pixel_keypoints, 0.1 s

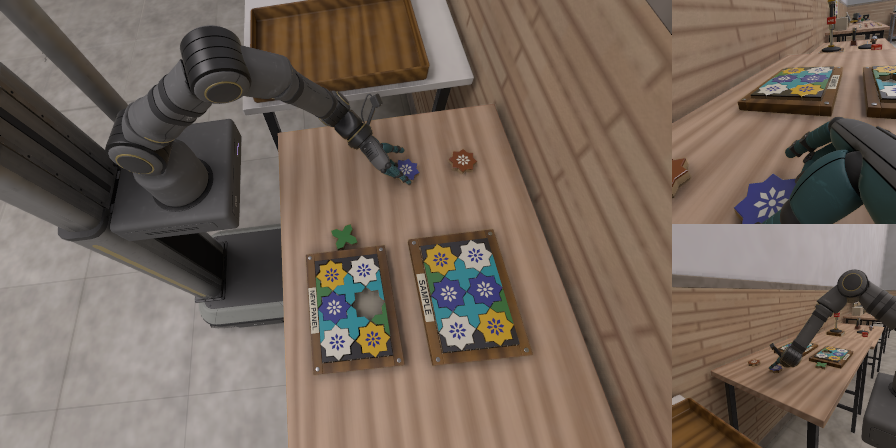R 166 -142 814, 83 15 54, 9 91 -41, 56, tips 12 -7 104, 12 85 105, 6 37 62. Base. Camera 1586, -8 -40 -91

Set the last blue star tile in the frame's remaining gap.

R528395509564393510569436507t500500500i500500500m500500499
